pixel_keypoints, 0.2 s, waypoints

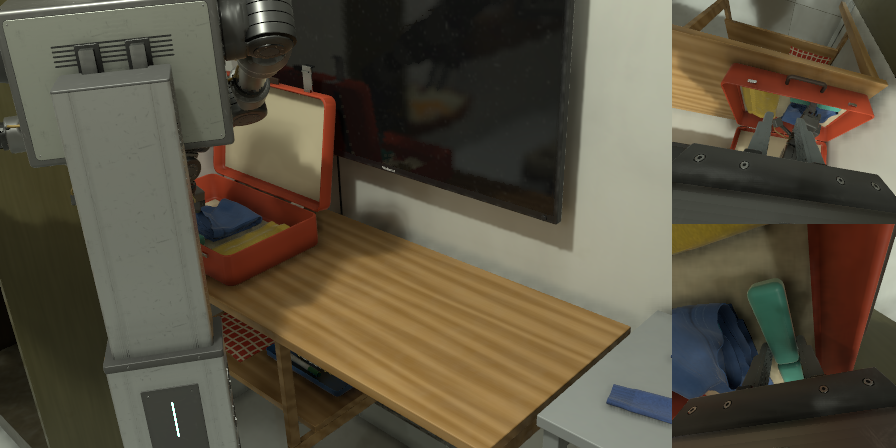R -408 19 2122, -10 80 59, -72 35 -60, 34. L -470 -54 1861, 47 53 71, -69 -28 67, 30. Base. Camera 1727, -7 -89 -44

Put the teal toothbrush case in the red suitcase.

R348460503356511502341520504 L265420500 B500500500
